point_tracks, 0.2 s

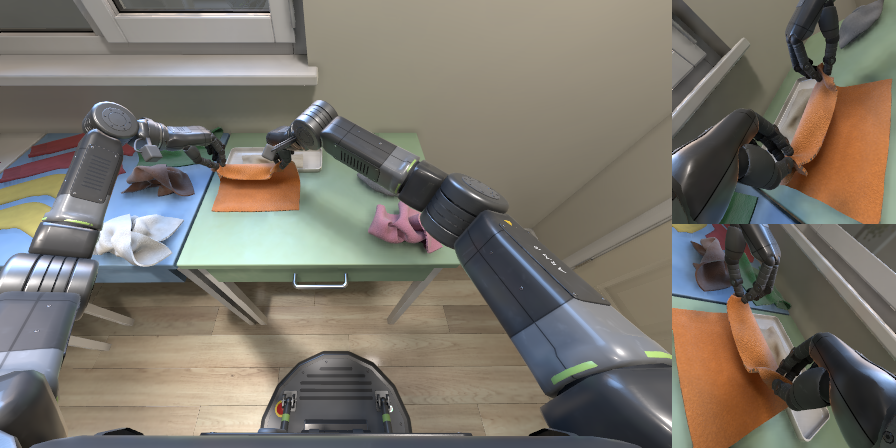R -148 -165 650, -14 45 88, -69 -68 24, 2, tips 19 43 123, 20 60 126, 4 60 125, -13 54 121, -28 56 110. L -325 -164 648, 14 45 88, -69 68 -24, 0, tips 14 -42 122, 21 -57 125, 4 -56 124, -13 -52 122, -28 -55 109. Base. Head 0 48. Camera 1291, 0 -58 -82
0: (278.0, 127.6, 0.544)
1: (283.7, 165.3, 0.647)
2: (278.6, 160.4, 0.653)
3: (0.019, 0.043, 0.123)
4: (0.020, 0.060, 0.126)
5: (0.004, 0.060, 0.125)
6: (-0.013, 0.054, 0.121)
7: (-0.028, 0.056, 0.110)
10: (186.0, 127.9, 0.542)
11: (213.5, 165.3, 0.645)
12: (219.4, 160.8, 0.650)
13: (0.014, -0.042, 0.122)
14: (0.021, -0.057, 0.125)
15: (0.004, -0.056, 0.124)
16: (-0.013, -0.052, 0.122)
17: (-0.028, -0.055, 0.109)
base: (0.000, 0.000, 0.000)
head: (0.001, 0.837)

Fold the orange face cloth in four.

0: (275.6, 132.1, 0.548)
1: (283.4, 170.5, 0.648)
2: (278.9, 166.3, 0.654)
3: (0.017, 0.054, 0.118)
4: (0.020, 0.051, 0.122)
5: (0.004, 0.055, 0.123)
10: (189.2, 132.6, 0.545)
11: (213.2, 170.9, 0.646)
12: (219.4, 166.7, 0.652)
13: (0.017, -0.052, 0.118)
14: (0.021, -0.049, 0.122)
15: (0.004, -0.054, 0.123)
head: (0.003, 0.837)
